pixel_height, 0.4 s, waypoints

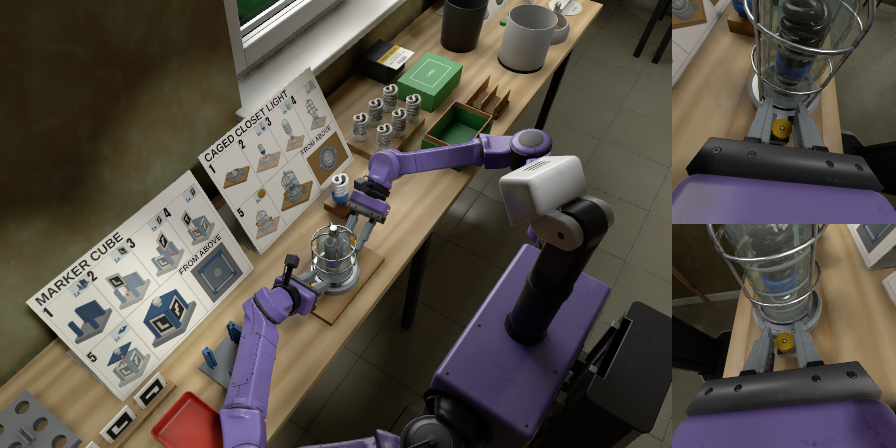R 34 1093 817, -42 55 -72, -86 0 50, 31. L -47 1093 706, 49 55 68, 82 -1 -58, 31. Base. Camera 1153, 0 78 63, 100 1 0

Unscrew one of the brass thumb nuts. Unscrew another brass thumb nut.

R349247059500510500500 L313290060500500500500 B500500500
